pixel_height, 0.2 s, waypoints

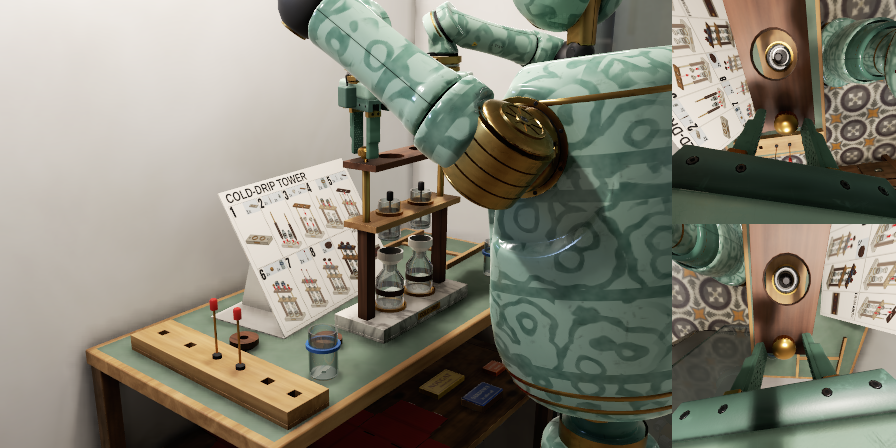R 213 208 1405, 0 100 0, -91 0 42, 46. L 48 209 1217, 0 100 2, 44 2 -90, 46. Base. Camera 564, 0 27 96, 100 2 0

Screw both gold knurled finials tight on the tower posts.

R441131355501449500500 L364148356500445499500 B500500500
